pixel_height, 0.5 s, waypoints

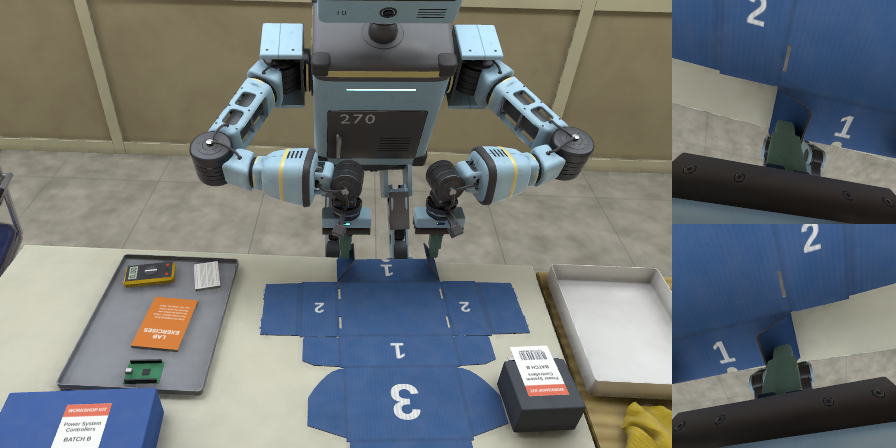R 34 868 990, 0 100 -1, -100 0 -2, 0. L 248 868 996, 0 100 1, -100 0 -2, 0. Base. Camera 934, 1 62 79, 100 -1 0

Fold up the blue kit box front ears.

R356266019500500499501 L418265019499500500501 B500500500
